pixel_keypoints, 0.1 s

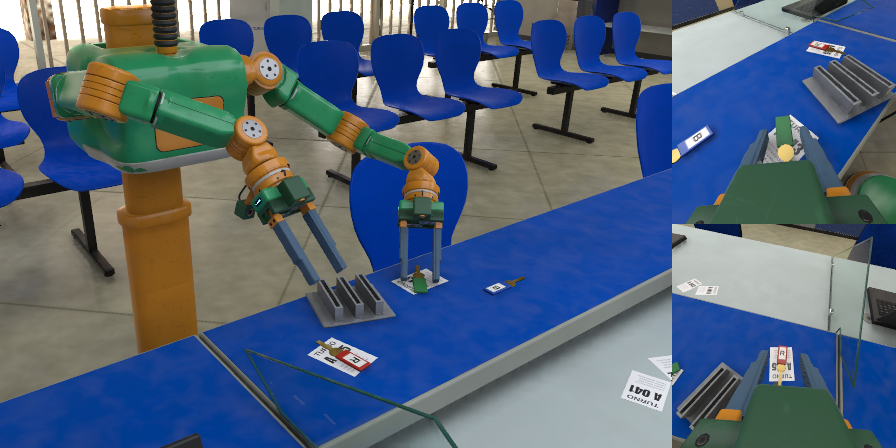R -16 65 944, 51 84 -18, -68 27 -68, 44. L 148 89 1173, -7 90 -43, -100 -5 6, 44. Camera 1385, 1 -92 -40

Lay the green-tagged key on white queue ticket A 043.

R446462500 L583483500564572500600575500
